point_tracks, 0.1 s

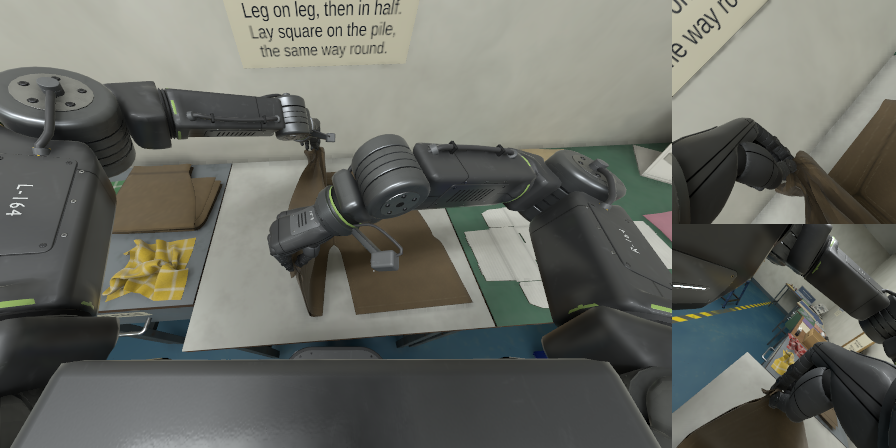R -70 62 354, -19 57 80, -97 1 -24, 0, tips 13 30 104, 18 40 105, 3 40 106, -11 39 102, -23 40 92. L -60 -217 636, 2 41 91, -14 90 -41, 0, tips 17 -41 102, 18 -49 107, 5 -37 103, -10 -38 102, -23 -40 92. Base. Head 0 56. Camera 1335, 0 -56 -83
0: (294.5, 217.7, 0.258)
1: (297.2, 261.9, 0.356)
2: (284.3, 262.6, 0.351)
3: (0.013, 0.030, 0.104)
4: (0.018, 0.040, 0.105)
5: (0.003, 0.040, 0.106)
6: (-0.011, 0.039, 0.102)
7: (-0.023, 0.040, 0.092)
10: (308.4, 109.4, 0.526)
11: (313.4, 149.1, 0.631)
12: (314.6, 143.8, 0.640)
13: (0.017, -0.041, 0.102)
14: (0.018, -0.049, 0.107)
15: (0.005, -0.037, 0.103)
16: (-0.010, -0.038, 0.102)
17: (-0.023, -0.040, 0.092)
base: (0.000, 0.000, 0.000)
head: (-0.003, 0.978)

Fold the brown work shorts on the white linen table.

0: (299.4, 216.3, 0.256)
1: (300.7, 261.1, 0.354)
2: (287.8, 261.8, 0.349)
3: (0.019, 0.071, 0.078)
4: (0.014, 0.016, 0.090)
5: (0.005, 0.026, 0.097)
6: (-0.010, 0.039, 0.103)
10: (310.0, 108.7, 0.524)
11: (314.7, 148.5, 0.630)
12: (315.9, 142.9, 0.638)
13: (0.020, -0.073, 0.078)
14: (0.016, -0.020, 0.091)
15: (0.004, -0.031, 0.099)
head: (-0.005, 0.978)
